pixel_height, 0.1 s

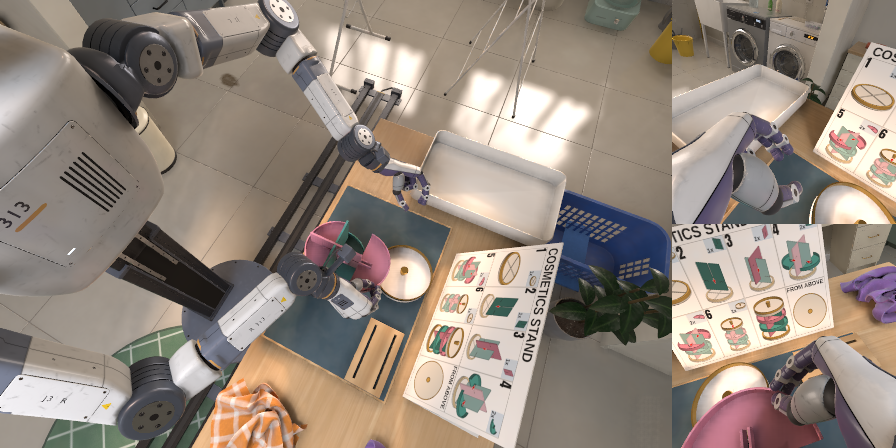R 76 774 188, 48 75 46, 52 18 -83, 0, tips 14 39 124, 23 53 125, 6 54 125, -10 43 56, -22 41 51. L 194 759 412, 28 71 -65, -92 0 -40, 32, tips 15 -23 124, 24 -70 125, 6 -70 125, -10 -41 66, -21 -39 59. Camera 922, -1 91 42, 100 1 0

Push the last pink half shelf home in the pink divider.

R369286148t500509497i499496498m500497499r500500500l500500500 L413202163500500500501t500500500m500500500r500500499l501500499
